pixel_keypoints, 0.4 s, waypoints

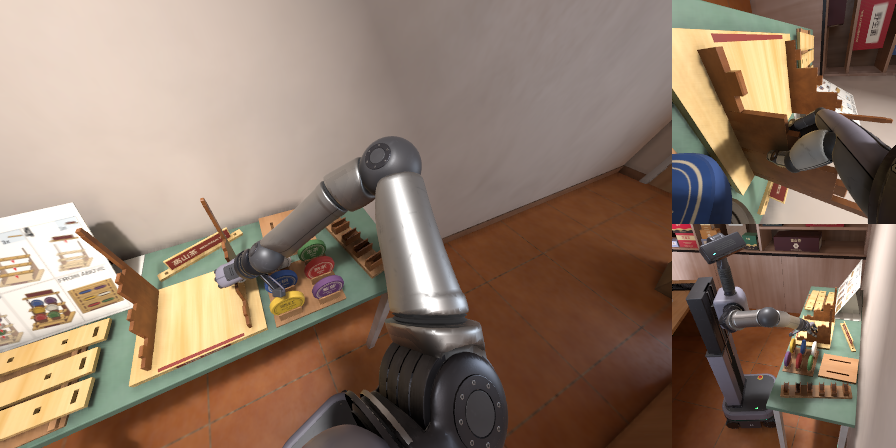R -267 142 597, -24 20 95, -90 31 -30, 6, tips 12 28 105, 20 47 105, 5 47 106, -9 36 47. Base. Head -39 47. Camera 610, 0 -69 -73

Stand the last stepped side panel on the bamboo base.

R390580501409573506391583496t500491500i500512500m500512500r501499504 B500500500
